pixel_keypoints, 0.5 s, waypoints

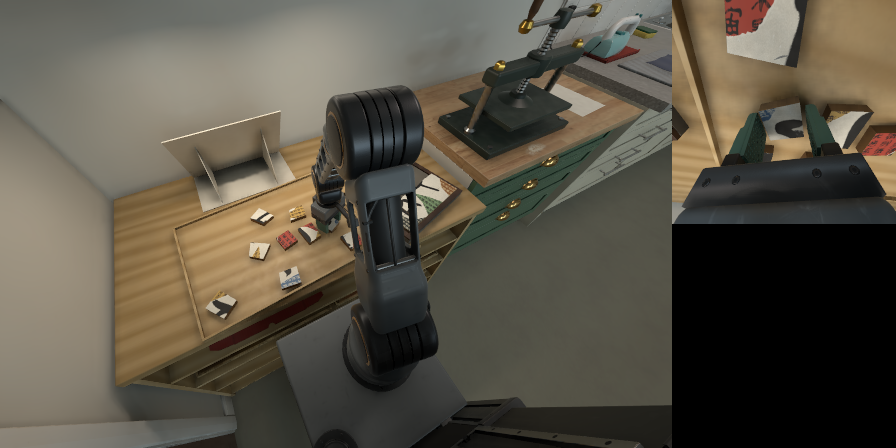R -21 -8 796, 0 59 81, -61 64 -47, 51. Base. Head -27 54. Camera 666, 0 -59 -81

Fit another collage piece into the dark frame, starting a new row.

R491455495498484493486503499 B500500500
